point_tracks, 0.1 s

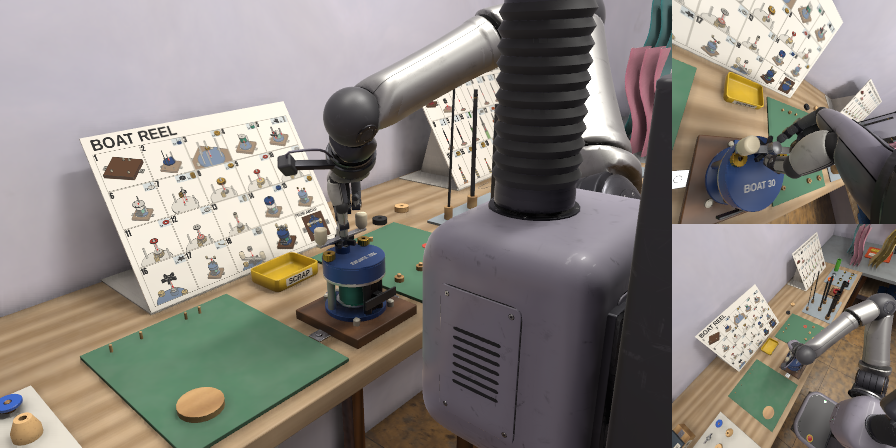R 10 4 835, 6 94 35, -9 -34 94, 12, tips 13 22 105, 13 57 105, 6 37 62, -8 34 55. Base. Camera 429, -5 -94 -35
0: (336.9, 144.9, 0.793)
1: (342.7, 229.9, 0.820)
2: (340.6, 222.1, 0.850)
3: (0.013, 0.022, 0.105)
4: (0.013, 0.057, 0.105)
5: (0.006, 0.037, 0.062)
6: (-0.008, 0.034, 0.055)
base: (0.000, 0.000, 0.000)

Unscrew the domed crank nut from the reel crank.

0: (336.6, 144.7, 0.792)
1: (342.3, 229.3, 0.821)
2: (340.5, 222.5, 0.847)
3: (0.013, 0.027, 0.105)
4: (0.013, 0.053, 0.105)
